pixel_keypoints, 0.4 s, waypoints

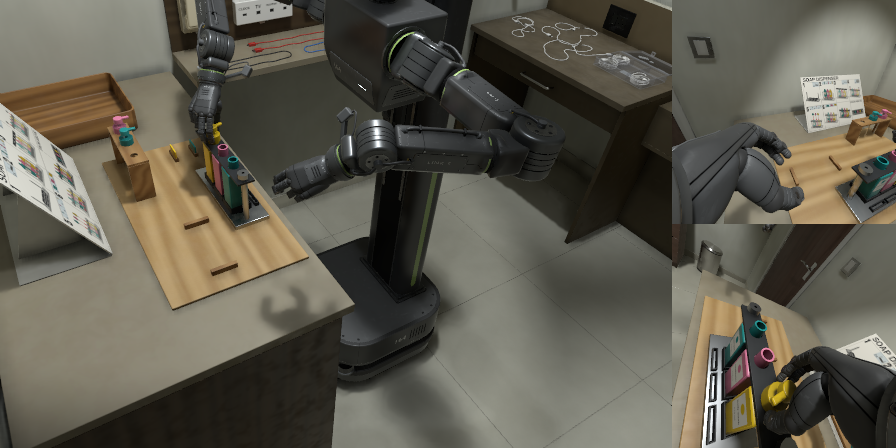R -299 -220 1338, -5 75 66, -22 64 -74, 35, tips 12 15 104, 20 63 105, 5 63 105, -8 34 56, -18 33 50. L -85 -80 1047, -37 18 91, 85 -32 41, 36, tips 12 -15 104, 20 -63 106, 5 -63 106, -9 -34 56, -18 -33 50. Base. Camera 1698, 4 -75 -66

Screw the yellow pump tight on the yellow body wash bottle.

R372298500381358498373372503t500502500i500492500m500492500r500500500l500500499 L476410500t500501501m500499500l500500500 B500500500
